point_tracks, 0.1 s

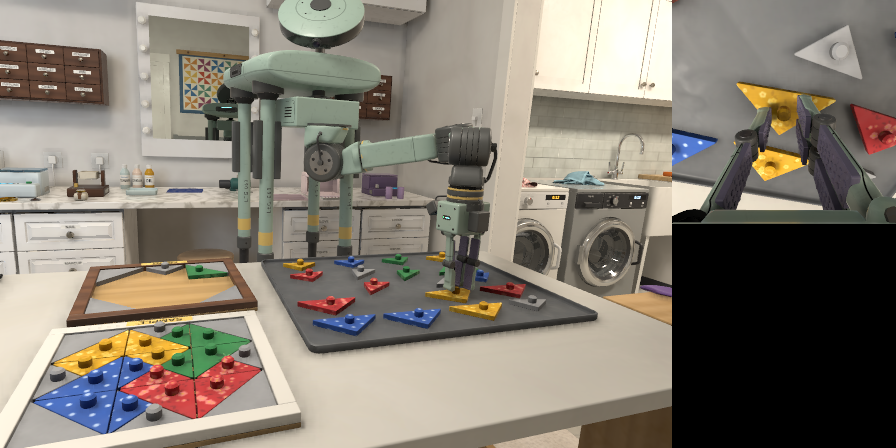R 227 104 832, -4 98 19, 84 -7 54, 26. Base. Camera 293, 4 -98 -19
0: (461.9, 215.3, 0.809)
1: (447.5, 280.0, 0.820)
2: (464.4, 276.6, 0.845)
base: (0.000, 0.000, 0.000)

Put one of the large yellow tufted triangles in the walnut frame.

0: (461.6, 218.3, 0.811)
1: (447.2, 282.8, 0.821)
2: (464.1, 279.3, 0.846)
